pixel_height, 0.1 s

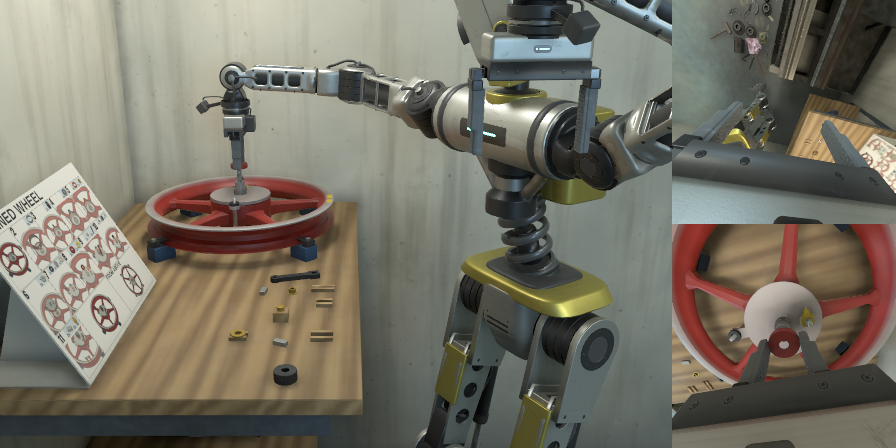R -244 431 1742, 0 100 0, 2 0 100, 41. L 218 183 820, 0 100 0, -100 0 -3, 110. Base. Camera 616, 0 32 95, 100 1 0

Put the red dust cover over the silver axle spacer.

R238162184500500500460 L528141433 B500500500
